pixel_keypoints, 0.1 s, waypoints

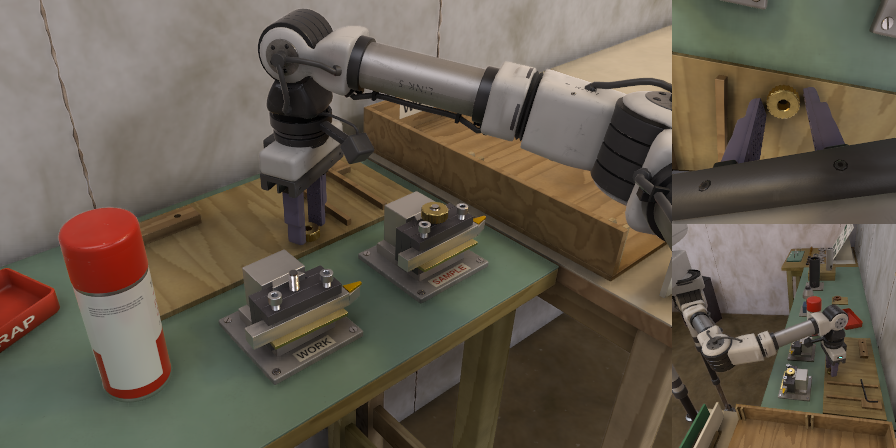R -36 0 806, 2 83 55, -48 49 -72, 37. Base. Camera 1267, -2 -84 -55

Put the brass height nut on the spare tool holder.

R465368500475493484466504516 B500500500
